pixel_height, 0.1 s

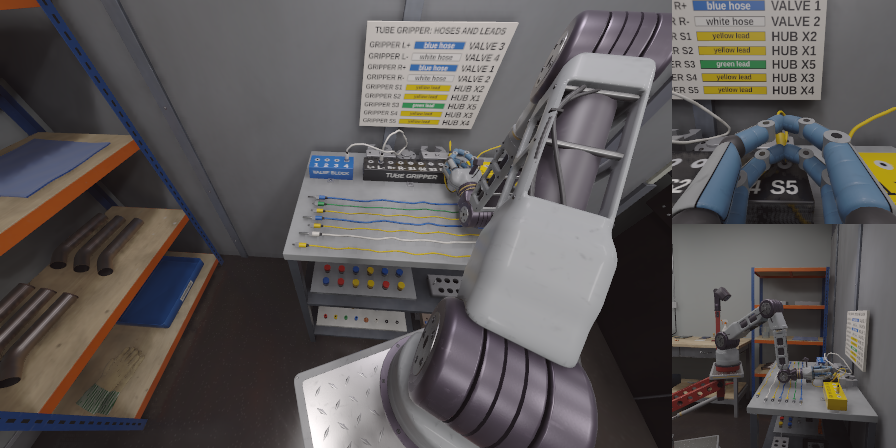R 414 413 692, 6 -13 99, 100 -3 -7, 0, tips 18 -5 147, 18 5 145, -18 5 143, -18 -5 144. Camera 500, 0 74 68, 100 0 0

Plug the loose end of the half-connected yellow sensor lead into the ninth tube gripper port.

R455156088498500499500t500521487i500475485m500480488r500521487
